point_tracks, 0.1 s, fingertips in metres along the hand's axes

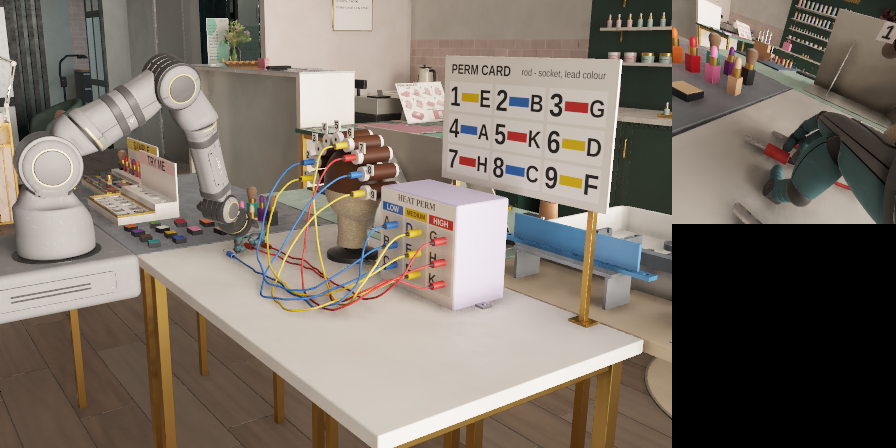R -209 59 1721, -18 73 66, 75 -33 57, 12, tips 14 22 91, 14 56 92, 6 37 62. Base. Camera 486, 0 -97 -25
0: (252.9, 210.6, 1.642)
1: (242.2, 250.0, 1.712)
2: (253.1, 245.4, 1.730)
3 thumb: (0.014, 0.022, 0.091)
4 index: (0.014, 0.056, 0.092)
5 middle: (0.006, 0.037, 0.062)
base: (0.000, 0.000, 0.000)

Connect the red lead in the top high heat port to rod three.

0: (252.5, 212.4, 1.642)
1: (241.5, 251.7, 1.711)
2: (251.3, 247.8, 1.728)
3 thumb: (0.015, 0.025, 0.091)
4 index: (0.015, 0.055, 0.092)
5 middle: (0.006, 0.037, 0.061)
